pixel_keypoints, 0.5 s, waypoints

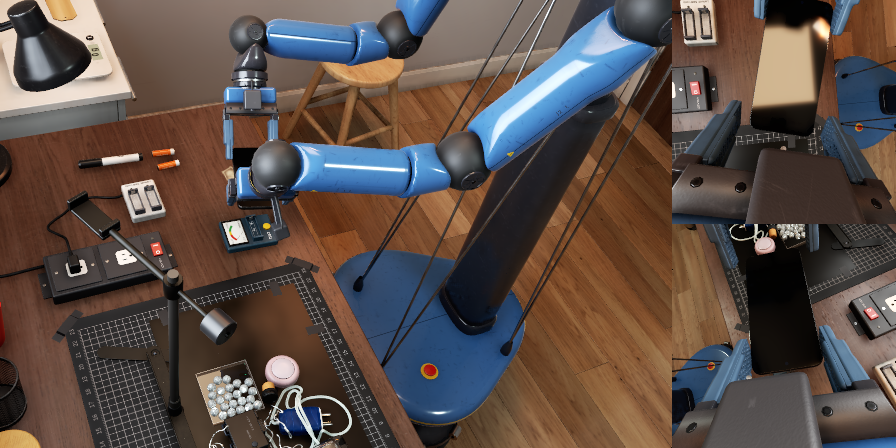R -162 -135 1447, 2 100 4, -97 3 -23, 72. L -140 -50 1362, -22 18 96, 97 -2 23, 87. Camera 1975, 16 -65 -75

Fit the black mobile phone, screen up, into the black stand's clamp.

R414298500436392498393392500 L437470462446489468388506453
